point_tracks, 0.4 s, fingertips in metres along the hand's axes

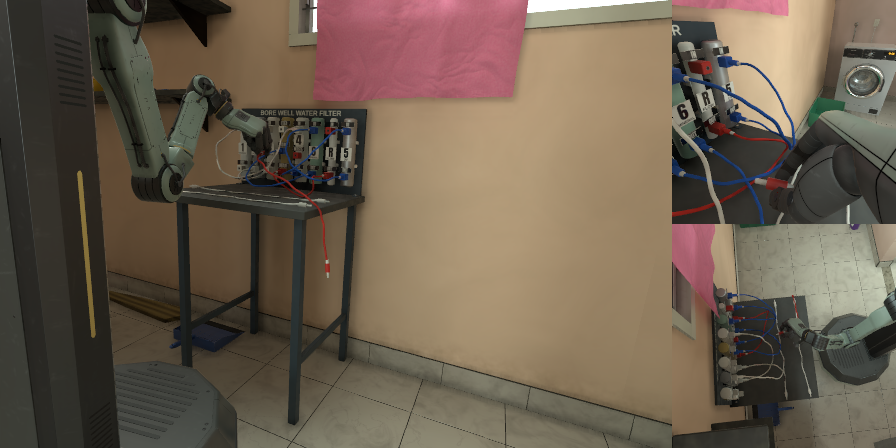R -251 -244 1216, 15 71 69, 96 8 -28, 0, tips 19 44 148, 22 70 150, 8 54 76, -14 51 67. Base. Camera 887, 5 -98 -20
0: (250.1, 118.8, 1.133)
1: (258.4, 150.9, 1.219)
2: (263.7, 151.0, 1.213)
3 thumb: (0.019, 0.044, 0.148)
4 index: (0.022, 0.070, 0.150)
5 middle: (0.008, 0.054, 0.076)
6 ring: (-0.014, 0.051, 0.067)
base: (0.000, 0.000, 0.000)

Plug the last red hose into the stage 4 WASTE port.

0: (268.5, 120.1, 1.204)
1: (276.5, 150.6, 1.287)
2: (281.3, 150.9, 1.280)
3 thumb: (0.023, 0.062, 0.142)
4 index: (0.025, 0.053, 0.144)
6 ring: (-0.014, 0.051, 0.068)
